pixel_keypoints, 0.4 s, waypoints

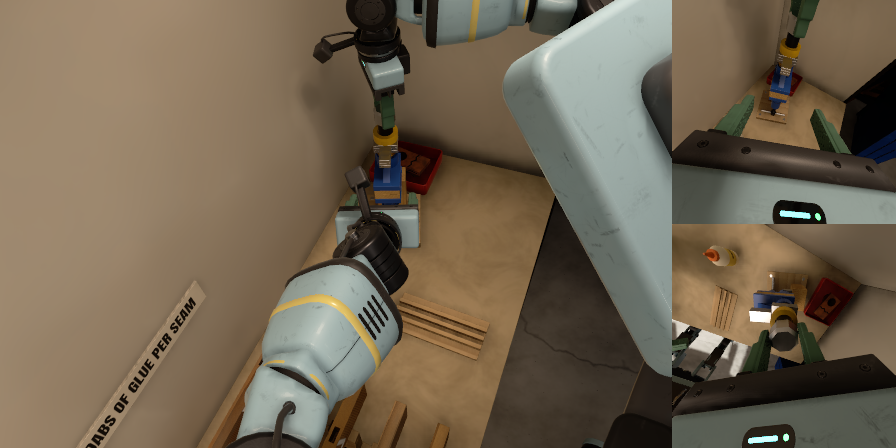R 82 -190 881, 15 61 78, -21 -75 62, 37. L 73 -34 802, 15 -39 91, 98 -2 -17, 80. Base. Camera 903, -13 -61 -78

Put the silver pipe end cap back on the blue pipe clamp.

R540242502551353497540315506 L539513500 B500500500
